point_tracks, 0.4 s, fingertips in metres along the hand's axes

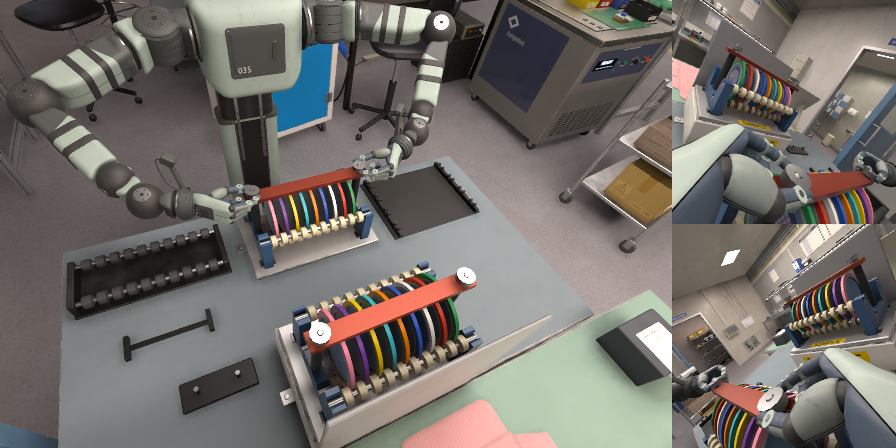R -178 -64 745, 71 -40 58, 68 61 -41, 12, tips 13 21 104, 13 54 105, 6 37 55, -8 34 49. L 57 -131 826, -97 22 -11, -24 -77 59, 13, tips 14 -19 105, 13 -52 103, 6 -36 54, -8 -34 49. Base. Camera 734, 9 -63 -77
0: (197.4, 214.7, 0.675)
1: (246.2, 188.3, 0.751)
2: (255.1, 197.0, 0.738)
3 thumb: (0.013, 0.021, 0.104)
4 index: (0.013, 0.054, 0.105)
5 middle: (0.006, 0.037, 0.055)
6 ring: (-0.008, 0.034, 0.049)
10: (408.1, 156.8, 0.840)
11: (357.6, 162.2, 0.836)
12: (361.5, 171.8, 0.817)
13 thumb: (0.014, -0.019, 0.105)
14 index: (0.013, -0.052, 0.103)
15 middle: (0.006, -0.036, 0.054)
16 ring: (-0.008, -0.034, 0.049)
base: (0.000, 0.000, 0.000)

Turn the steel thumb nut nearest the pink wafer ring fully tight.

0: (190.1, 202.6, 0.693)
1: (248.7, 189.3, 0.751)
2: (251.6, 195.7, 0.740)
3 thumb: (0.018, 0.061, 0.084)
4 index: (0.021, 0.017, 0.081)
5 middle: (0.006, 0.038, 0.053)
6 ring: (-0.008, 0.035, 0.047)
10: (411.7, 167.6, 0.816)
11: (359.7, 164.3, 0.832)
12: (359.5, 170.1, 0.819)
13 thumb: (0.018, -0.062, 0.082)
14 index: (0.019, -0.020, 0.086)
15 middle: (0.006, -0.037, 0.053)
16 ring: (-0.008, -0.035, 0.047)
